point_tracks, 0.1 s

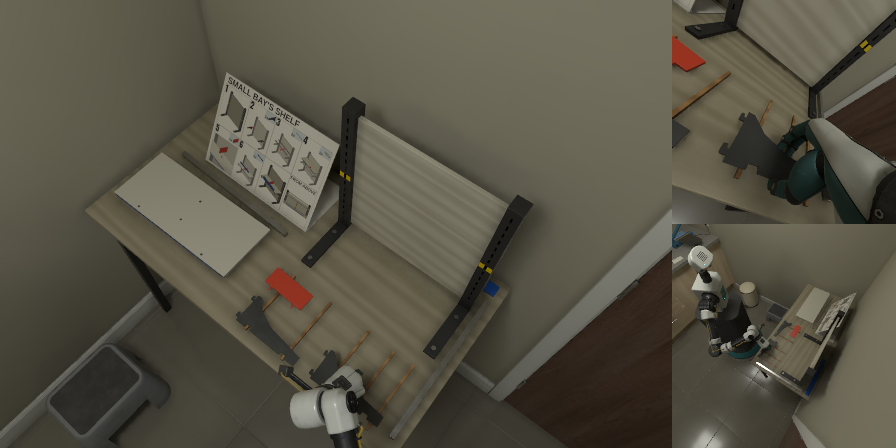R 15 398 1339, 2 49 87, 70 -63 34, 40, tips 16 16 124, 24 73 126, 6 69 125, -10 43 56, -22 42 50. Base. Camera 1410, 2 -52 -86
0: (340.8, 374.9, 1.234)
1: (332.6, 396.1, 1.329)
2: (349.8, 378.3, 1.349)
3: (0.016, 0.016, 0.124)
4: (0.024, 0.073, 0.126)
5: (0.006, 0.069, 0.125)
6: (-0.010, 0.043, 0.056)
7: (-0.022, 0.042, 0.050)
base: (0.000, 0.000, 0.000)

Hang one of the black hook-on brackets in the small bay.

0: (341.1, 374.7, 1.232)
1: (335.0, 393.7, 1.330)
2: (347.9, 380.4, 1.345)
3: (0.019, 0.049, 0.115)
4: (0.022, 0.056, 0.122)
5: (0.005, 0.054, 0.119)
